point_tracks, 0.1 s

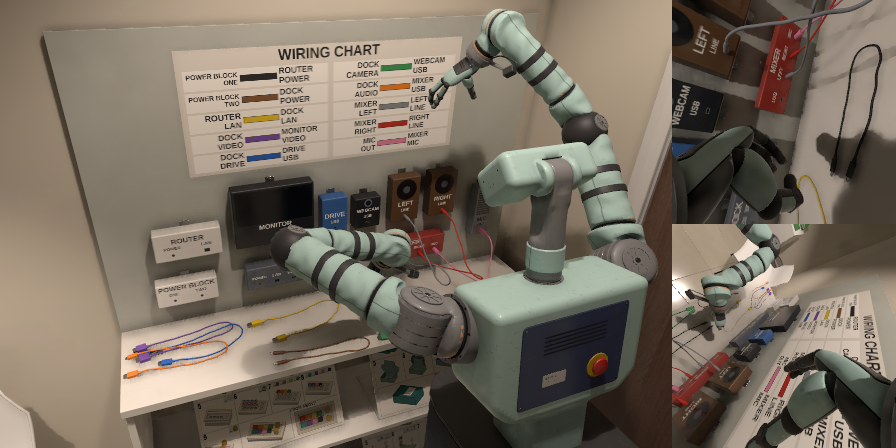R 290 -306 1218, 12 50 86, -98 19 2, 81, tips 13 -10 103, 18 89 104, 3 90 105. L 92 158 1357, -37 81 46, -4 48 -88, 8, tips 15 -25 91, 15 -54 92, 5 -36 62. Base. Camera 921, 1 -88 -48
0: (457.1, 61.1, 1.115)
1: (472.6, 95.0, 1.217)
2: (432.3, 103.0, 1.219)
3: (0.013, -0.010, 0.103)
4: (0.018, 0.089, 0.104)
5: (0.003, 0.090, 0.105)
10: (386.8, 246.1, 1.302)
11: (368.7, 283.6, 1.345)
12: (368.5, 277.7, 1.369)
13: (0.015, -0.025, 0.091)
14: (0.015, -0.054, 0.092)
15: (0.005, -0.036, 0.062)
base: (0.000, 0.000, 0.000)

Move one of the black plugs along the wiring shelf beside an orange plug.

0: (457.1, 61.2, 1.115)
1: (472.5, 95.0, 1.217)
2: (432.3, 103.0, 1.219)
10: (385.6, 262.0, 1.327)
11: (368.2, 298.4, 1.370)
12: (367.8, 292.4, 1.394)
14: (0.014, -0.054, 0.092)
